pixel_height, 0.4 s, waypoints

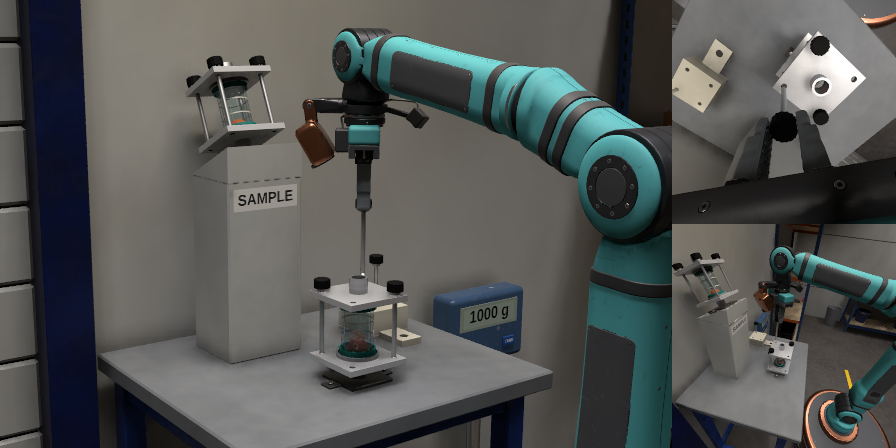R 45 254 1482, 0 100 0, -4 0 -100, 25. Camera 529, 0 19 98, 100 -1 0

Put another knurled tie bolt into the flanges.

R362236216500500500476
